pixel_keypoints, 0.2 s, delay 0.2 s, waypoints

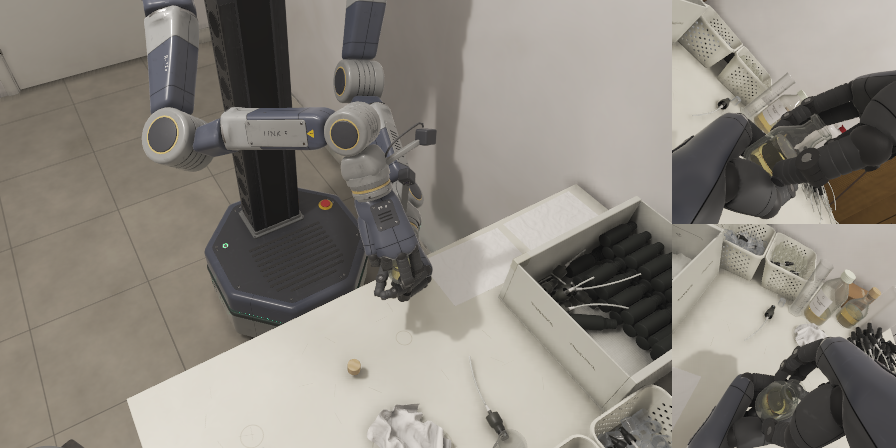R 104 61 878, 14 57 81, 33 74 -58, 39, tips 16 21 124, 24 74 125, 6 75 125, -10 43 56, -22 42 51. L 78 112 878, -65 56 -51, -76 -49 43, 0, tips 16 -40 123, 18 -50 124, 6 -46 63, -10 -42 56, -22 -42 51. Camera 843, 0 -66 -75

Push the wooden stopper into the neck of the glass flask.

R539484470538525477555575469t499494500i500504500m500504500r500498508l501498507 L588537500542597500552607500t502489496i500509496m500500500r500500500l500500500
